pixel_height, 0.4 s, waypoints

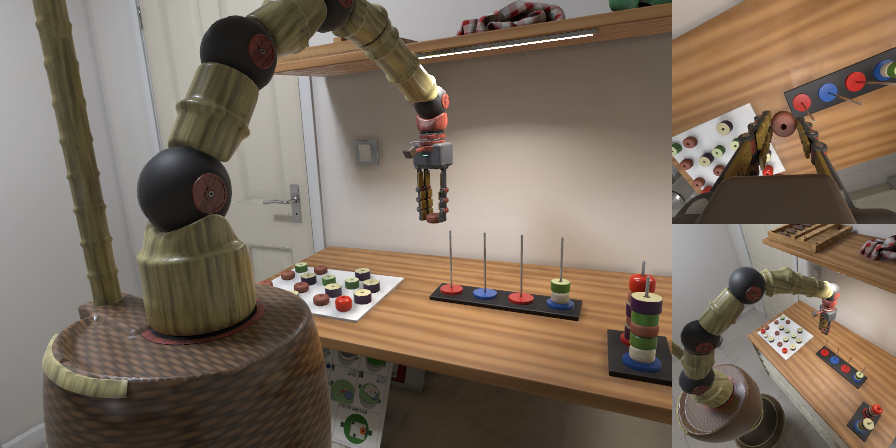R 234 269 1185, 0 100 1, 63 1 -78, 40. Base. Camera 482, -2 23 97, 100 8 0

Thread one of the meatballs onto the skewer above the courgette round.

R494214215499500500499 B500500500
